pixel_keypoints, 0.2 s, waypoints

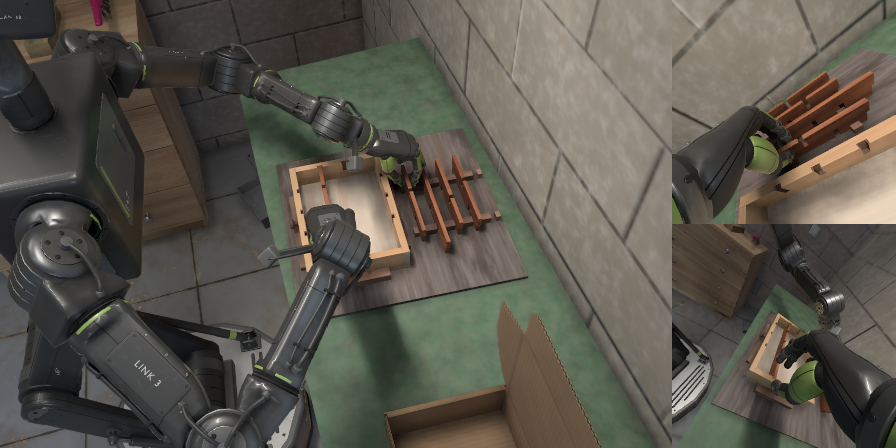R -23 45 1077, 1 50 87, -17 -85 50, 27, tips 15 26 124, 24 68 126, 6 68 126, -10 40 66, -22 39 60. L 148 -91 1295, 27 62 74, -95 29 10, 2, tips 15 -37 124, 24 -54 125, 6 -54 124, -10 -40 64, -22 -39 57. Base. Camera 1021, -10 -62 -78

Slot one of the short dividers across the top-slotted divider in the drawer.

R484484500488553501484522499t500500500i500501500m500500500r500500500l500500500 L558371500566435500574432500t503478491i497512495m499510495r500500497l501499498
